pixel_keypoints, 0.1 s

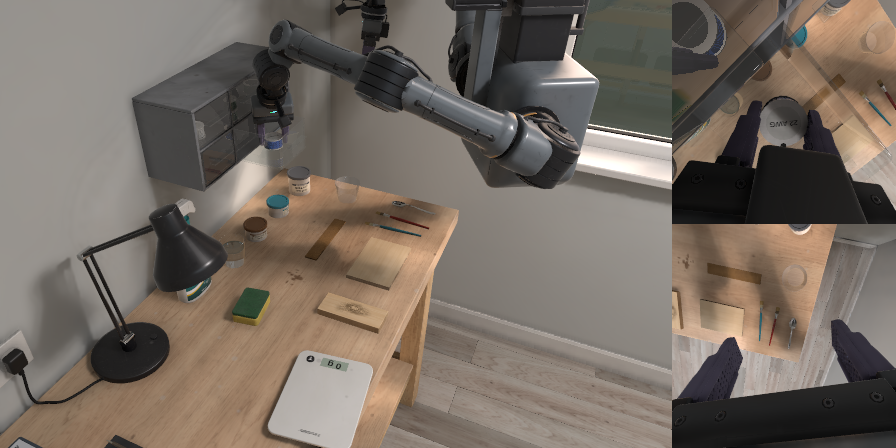R 83 -437 1560, -12 86 50, 5 -49 87, 94. L -157 -216 1423, -7 59 80, 98 -13 18, 46. Base. Camera 1872, 0 -81 -58

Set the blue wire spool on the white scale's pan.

R535193500 L437299483449354483425357485 B500500500
